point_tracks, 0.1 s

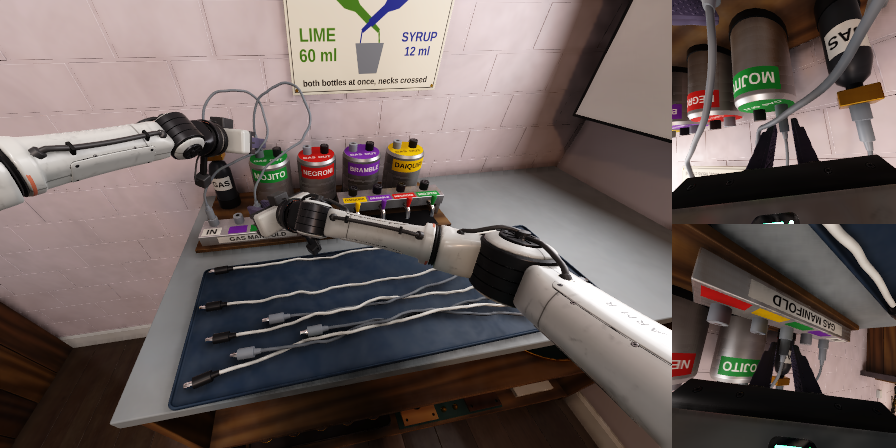R -200 -42 638, -63 -13 77, -73 45 -52, 27. L -218 -219 666, 19 -27 94, -98 -14 16, 27. Base. Camera 470, 0 -76 -65
0: (278.8, 211.1, 0.546)
1: (265.7, 203.1, 0.651)
2: (249.6, 210.6, 0.626)
10: (227.3, 139.7, 0.552)
11: (246.3, 141.2, 0.669)
12: (262.3, 142.7, 0.662)
base: (0.000, 0.000, 0.000)

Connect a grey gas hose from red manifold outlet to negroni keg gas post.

0: (279.1, 211.2, 0.545)
1: (266.0, 203.2, 0.649)
2: (249.9, 210.7, 0.625)
10: (226.5, 139.5, 0.549)
11: (245.7, 141.1, 0.666)
12: (261.8, 142.5, 0.658)
